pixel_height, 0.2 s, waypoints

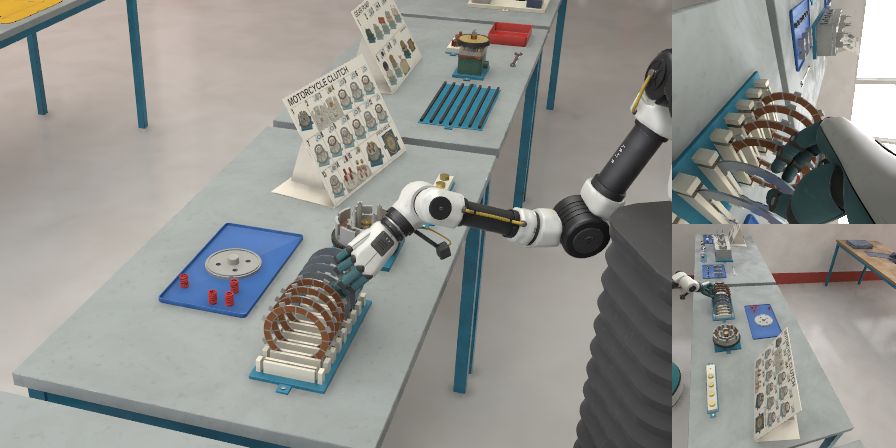R 19 938 1530, -67 71 21, -30 0 -95, 14, tips 15 32 124, 24 62 125, 6 60 125, -10 40 66, -21 39 59. Base. Camera 1054, 0 47 88, 100 -1 0

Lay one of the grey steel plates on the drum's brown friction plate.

R340283115501500500488t500506501i500495501m500493500r500500500l499500500 B500501500
